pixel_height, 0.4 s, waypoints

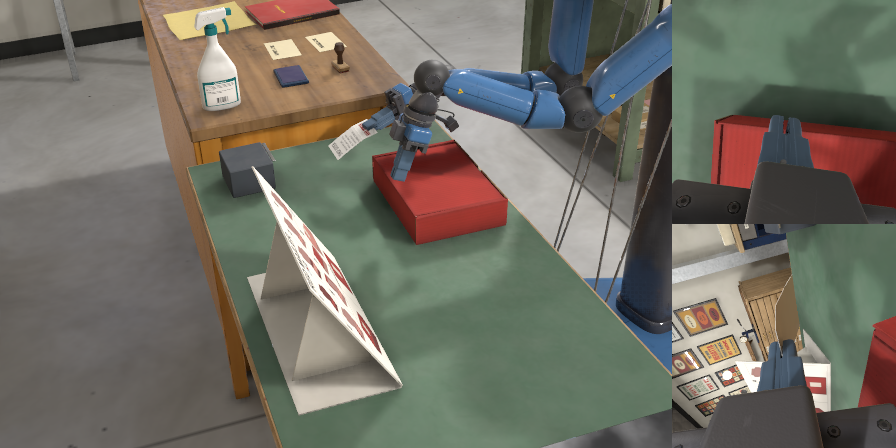R 24 940 1821, -84 27 -46, 27 96 9, 0. L 81 959 1629, -34 93 -15, -21 9 97, 4. Base. Camera 1094, -3 55 83, 100 6 0

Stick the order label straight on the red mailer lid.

R415134151499497501501 L406148166501514494496 B500500500
